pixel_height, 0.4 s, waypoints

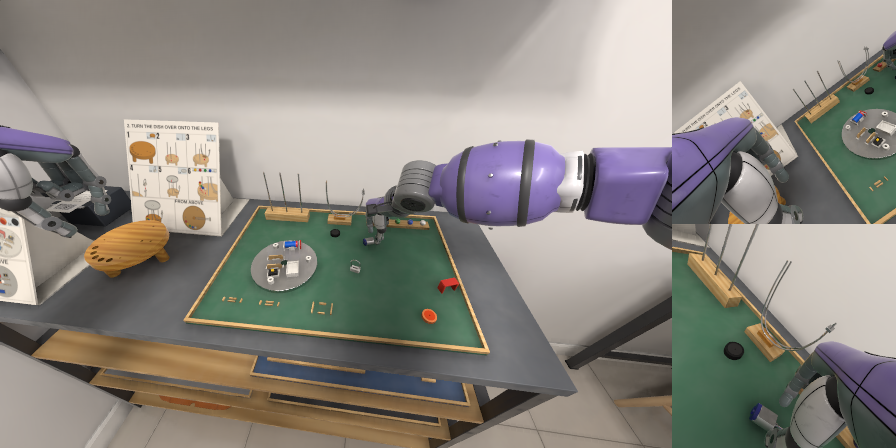R 100 389 439, 0 100 0, -25 0 97, 16, tips 15 25 125, 15 68 125, 6 43 75, -10 40 66. L -332 177 235, 0 100 1, -15 0 -99, 16, tips 15 -25 124, 15 -69 126, 7 -44 74, -10 -40 66. Base. Head 0 39. Camera 427, 0 63 78, 100 0 0

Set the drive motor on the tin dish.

R369238022500500500501t500500500i499500500m501500500r500500500 L082215250500500500501t500500500i500500500m500500500r500500499 B500500500 E500500
